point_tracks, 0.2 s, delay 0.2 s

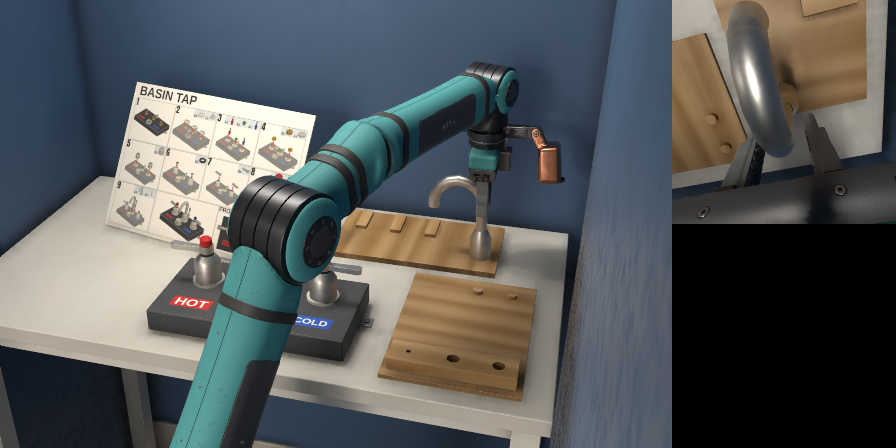R 272 -36 1570, 4 88 47, 27 -46 85, 37. Camera 837, 0 -88 -47
0: (485.5, 143.2, 1.514)
1: (480.5, 210.4, 1.545)
2: (484.3, 196.9, 1.594)

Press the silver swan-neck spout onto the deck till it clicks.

0: (484.6, 153.2, 1.523)
1: (479.7, 219.9, 1.555)
2: (483.5, 206.1, 1.603)
